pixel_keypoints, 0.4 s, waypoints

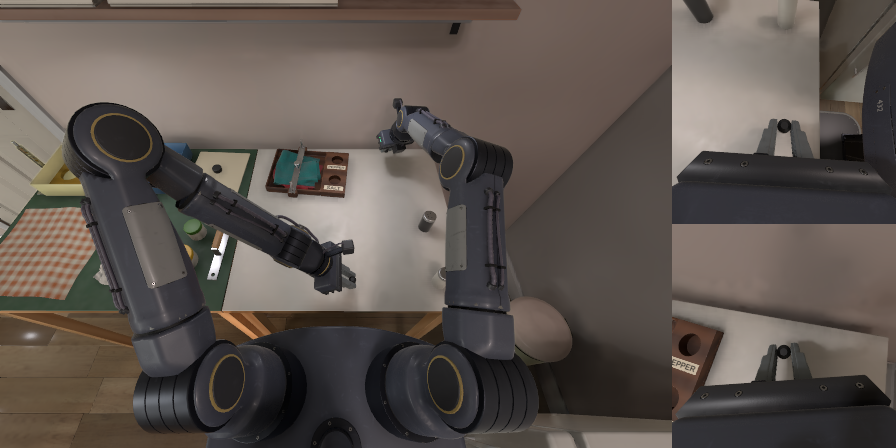R 176 -264 947, -13 6 99, 96 -22 14, 19. L 37 145 704, 57 44 69, 0 84 -54, 19. Base. Head 0 57. Camera 717, 0 -54 -84

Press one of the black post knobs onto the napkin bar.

R556353448540376456547375454 L476511550504536564502526549 B500500500 E501500
